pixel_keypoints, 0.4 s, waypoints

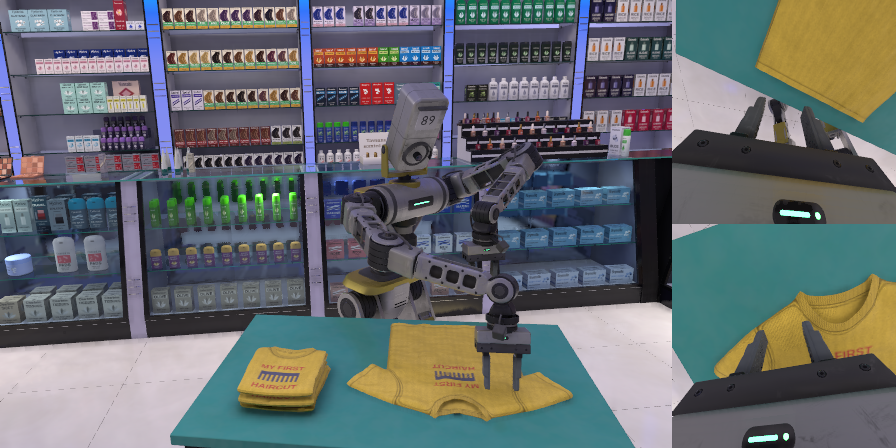R 362 349 1113, 0 100 3, -99 -1 15, 50. L 423 170 1474, 3 97 25, -99 5 -9, 50. Base. Camera 679, -3 -97 -24

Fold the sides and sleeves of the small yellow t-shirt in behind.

R665677506 L643589512629646517654647506 B500500500
